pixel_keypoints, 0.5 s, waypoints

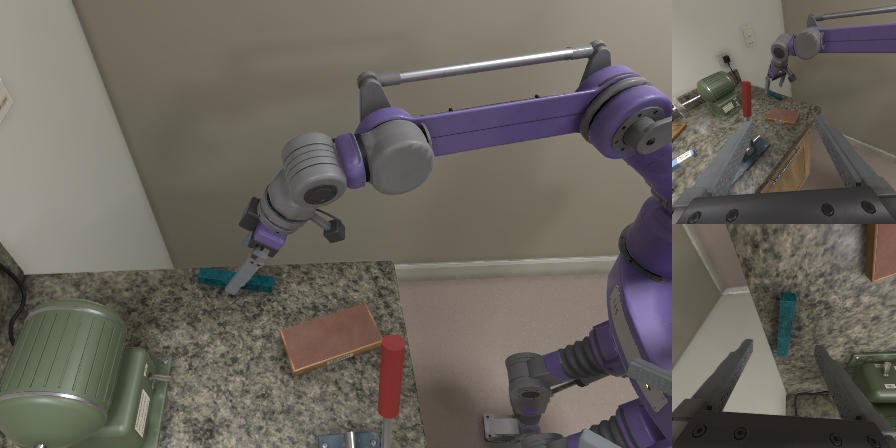R -146 60 751, -50 52 69, -14 74 -66, 80. L 234 150 395, -66 -27 70, 72 -47 50, 80. Camera 666, 2 -66 -75

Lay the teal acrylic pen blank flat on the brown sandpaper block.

R433520541409553520398601554 L912891500
